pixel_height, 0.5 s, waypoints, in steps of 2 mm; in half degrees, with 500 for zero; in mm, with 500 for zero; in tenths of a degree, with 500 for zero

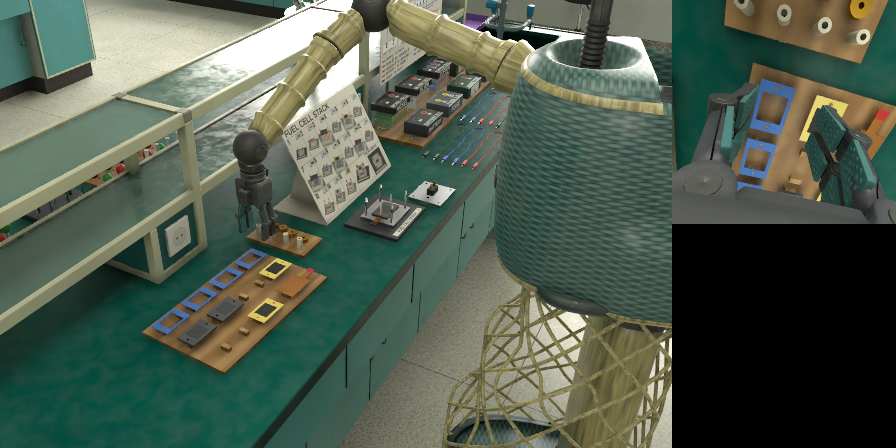R -209 995 1558, 1 100 0, 84 0 -54, 60. Base. Camera 1934, 0 53 85, 100 0 0

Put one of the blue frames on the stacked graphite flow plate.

R249245446500500501500 B500500500
